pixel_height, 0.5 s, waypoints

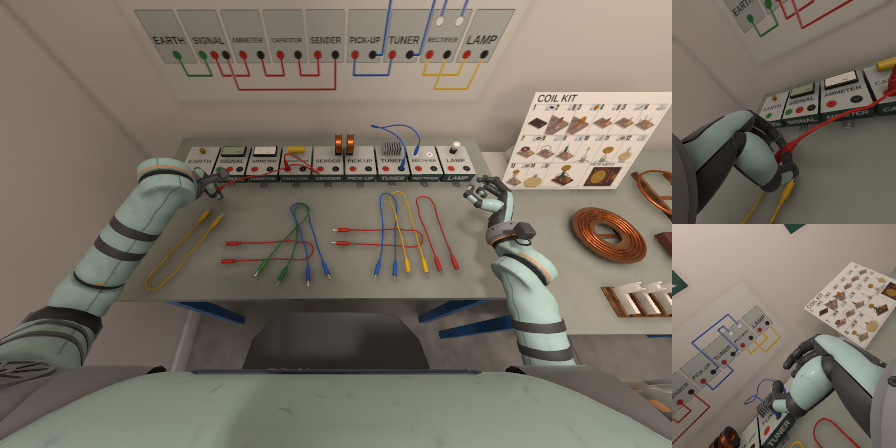R 297 379 327, -64 0 77, 77 0 64, 11, tips 14 23 91, 14 57 91, 5 36 62. L -305 463 364, 19 97 17, 61 2 -79, 0, tips 15 -30 89, 16 -46 91, 5 -38 53. Base. Head 0 55. Camera 577, 0 86 50, 100 0 0

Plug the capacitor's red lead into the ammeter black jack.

R470181198500500500501t500500499i500500500m500500500 L222163179529496467500t503481489i504518486m500500500 B500500500 E500499
